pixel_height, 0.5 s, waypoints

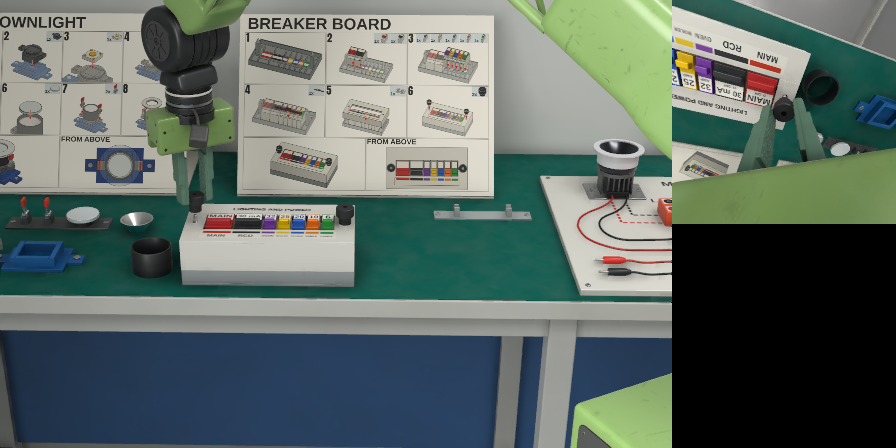R -199 649 1438, 0 100 0, -87 0 -49, 24. Base. Camera 744, 0 43 90, 100 0 0

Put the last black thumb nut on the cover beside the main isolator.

R194207084500500500489 B500500500
